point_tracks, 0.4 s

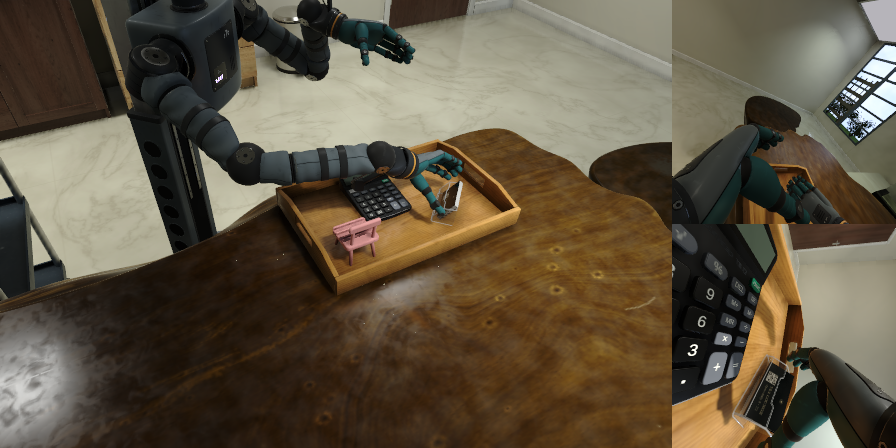R 248 -69 1062, 72 64 28, 31 -65 69, 96, tips 15 -19 119, 21 114 120, 4 114 121, -13 114 118, -28 108 100. L 117 -378 1062, 43 82 -38, -89 31 -34, 96, tips 15 12 123, 21 -106 124, 4 -106 125, -13 -107 122, -28 -104 102. Camera 736, 1 -72 -69
0: (409.3, 156.1, 1.028)
1: (441.4, 208.5, 1.022)
2: (448.9, 177.0, 1.102)
3: (0.015, -0.019, 0.119)
4: (0.021, 0.114, 0.120)
5: (0.004, 0.114, 0.121)
6: (-0.013, 0.114, 0.118)
7: (-0.028, 0.108, 0.100)
10: (363.1, 19.7, 1.108)
11: (364.7, 59.8, 1.043)
12: (408.6, 50.4, 1.082)
13: (0.015, 0.012, 0.123)
14: (0.021, -0.106, 0.124)
15: (0.004, -0.106, 0.125)
16: (-0.013, -0.107, 0.122)
17: (-0.028, -0.104, 0.102)

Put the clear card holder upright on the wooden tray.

0: (408.3, 124.0, 0.968)
1: (439.8, 180.6, 0.973)
2: (450.9, 145.6, 1.043)
3: (0.015, -0.020, 0.118)
4: (0.021, 0.114, 0.119)
5: (0.004, 0.115, 0.121)
6: (-0.013, 0.115, 0.117)
7: (-0.028, 0.111, 0.097)
10: (363.1, 19.7, 1.107)
11: (364.6, 59.9, 1.043)
12: (408.6, 50.3, 1.082)
